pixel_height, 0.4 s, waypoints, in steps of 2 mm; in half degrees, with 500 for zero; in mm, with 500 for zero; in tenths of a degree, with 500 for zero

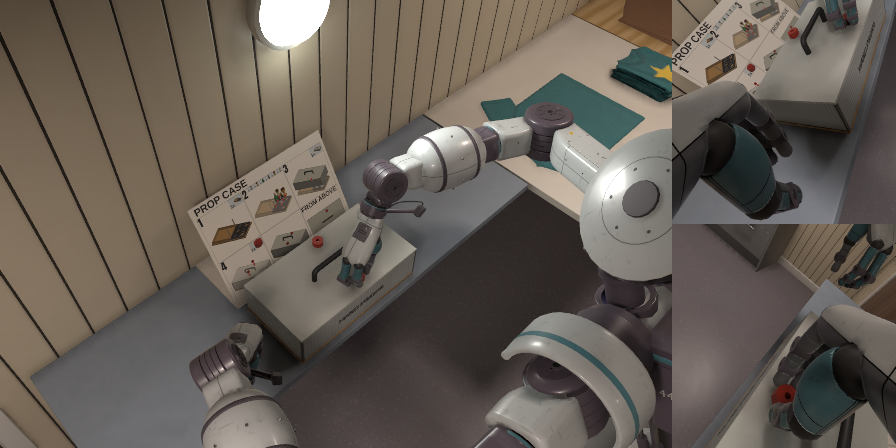R 64 1295 908, 0 100 -1, -59 -1 -81, 21, tips 21 37 153, 30 76 155, 6 80 154. L -179 1260 644, 0 100 1, -3 1 -100, 34, tips 21 -31 154, 30 -85 155, 6 -86 155. Base. Camera 2230, 0 77 64, 100 0 0

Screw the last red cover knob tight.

R359274468499566501482t503524493i500485495m500491497 L250365485500500500499t500500500m500501500 B500500500
